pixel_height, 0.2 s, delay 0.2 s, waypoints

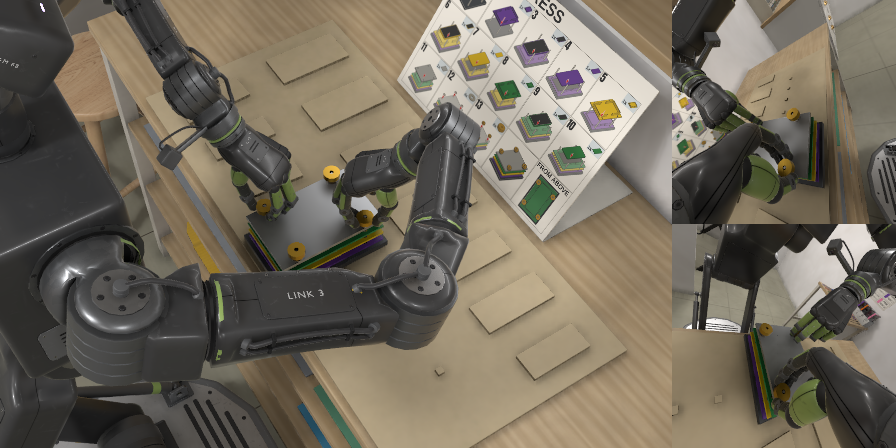R 41 1100 798, -1 100 -1, -98 0 18, 17, tips 15 31 124, 24 62 126, 6 66 125, -10 40 62, -21 40 56. L -116 1100 821, 0 100 1, -91 -1 42, 18, tips 18 -31 124, 24 -63 125, 6 -65 125, -10 -40 62, -21 -39 56. Base. Camera 1191, 0 81 58, 100 0 0

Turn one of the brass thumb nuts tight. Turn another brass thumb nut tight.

R365216092500563500485t502513496i498492497m500491497r500500497l500500498 L263205091499563500484t497487496i499506498m500507498r500500497l500500497 B500500500
